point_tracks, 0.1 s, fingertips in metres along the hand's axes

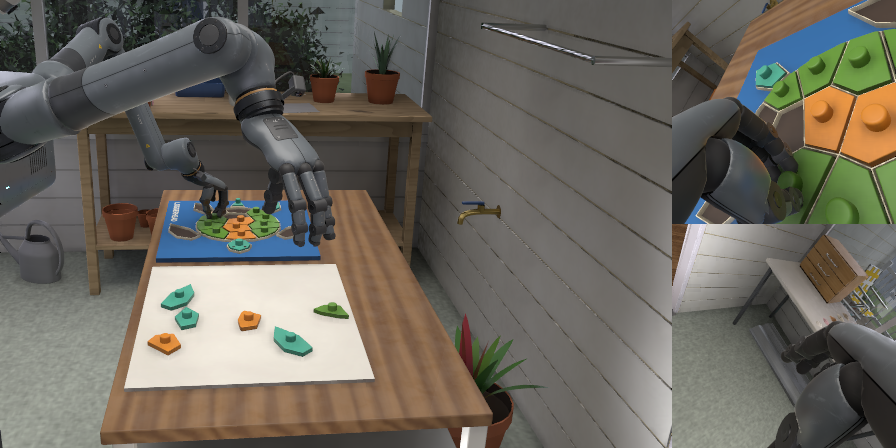R -55 -8 961, -5 94 35, 62 30 -73, 96, tips 17 -13 122, 29 106 123, 6 107 125, -18 107 121. L -350 -30 2095, -8 92 38, -67 23 -70, 12, tips 16 -32 123, 25 -61 124, 6 -60 124, -14 -43 57. Base. Camera 1560, 4 -94 -35
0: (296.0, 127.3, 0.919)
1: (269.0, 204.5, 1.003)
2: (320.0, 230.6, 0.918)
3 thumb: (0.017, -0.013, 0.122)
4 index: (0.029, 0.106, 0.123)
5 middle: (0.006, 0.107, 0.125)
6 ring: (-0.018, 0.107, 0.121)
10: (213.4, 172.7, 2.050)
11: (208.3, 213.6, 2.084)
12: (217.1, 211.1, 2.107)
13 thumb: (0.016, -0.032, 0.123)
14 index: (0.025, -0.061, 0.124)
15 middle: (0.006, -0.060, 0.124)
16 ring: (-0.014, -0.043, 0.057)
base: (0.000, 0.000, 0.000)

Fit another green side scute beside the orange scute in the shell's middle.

0: (296.3, 127.2, 0.919)
1: (269.2, 204.4, 1.003)
2: (320.2, 230.5, 0.919)
4 index: (0.029, 0.106, 0.124)
10: (213.6, 173.0, 2.050)
11: (207.6, 214.1, 2.083)
12: (218.0, 211.2, 2.109)
13 thumb: (0.016, -0.029, 0.123)
14 index: (0.025, -0.065, 0.124)
15 middle: (0.006, -0.063, 0.124)
16 ring: (-0.013, -0.043, 0.057)
